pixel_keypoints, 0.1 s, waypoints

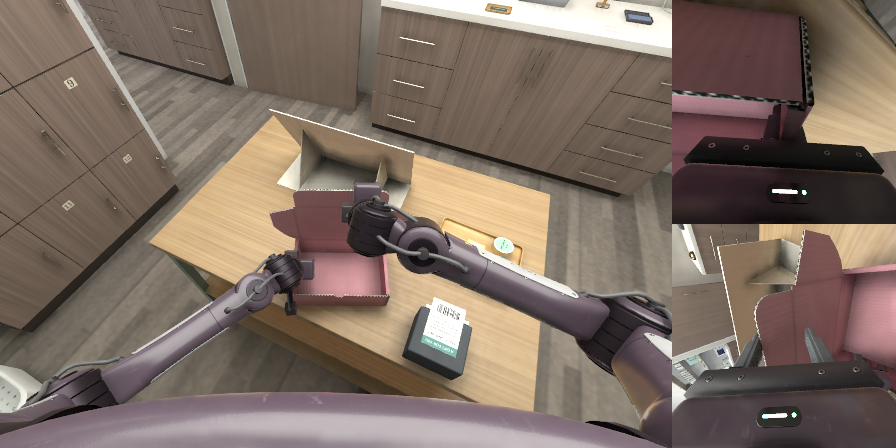R 57 -46 653, 1 -26 97, -2 97 26, 59. L -107 115 828, 1 6 100, -100 -1 1, 9. Base. Camera 1563, 0 -58 -82

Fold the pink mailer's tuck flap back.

R530491507525459515524485498 L453570508457562507465563507 B500500501
